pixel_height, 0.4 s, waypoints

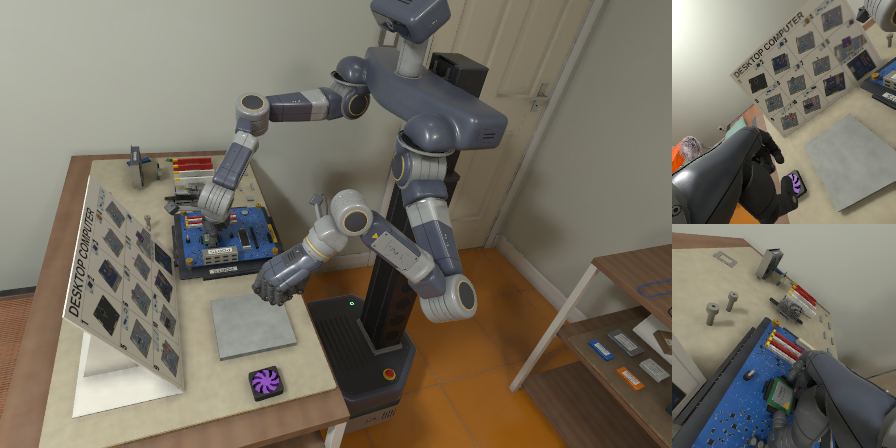R -250 759 915, 0 100 0, -28 0 96, 27, tips 15 17 106, 16 76 107, 6 43 74, -9 40 66, -21 40 60. L -28 615 582, 0 100 0, 94 0 35, 10, tips 18 -29 107, 17 -64 108, 6 -44 74, -10 -40 66, -22 -39 59. Base. Camera 797, 8 58 81, 99 -14 0

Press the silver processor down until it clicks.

R210239037500500500494t501504500i500495501m500500499r500500499l500500500 L279297182500500500501t500500500i500500500m500500500r500500500l500500500 B500500500
